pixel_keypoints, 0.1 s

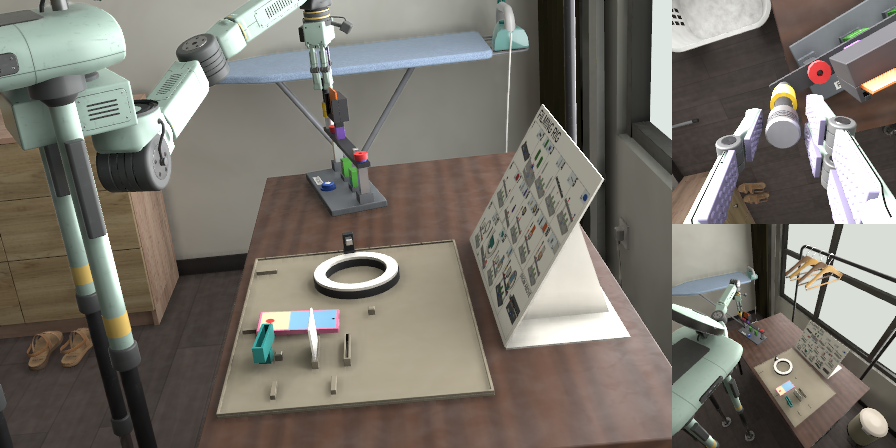R -26 -357 2170, 12 92 38, -28 40 -87, 37. Base. Camera 1497, -11 -92 -38

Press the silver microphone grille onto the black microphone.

R481201497491269497484277497 B500500500
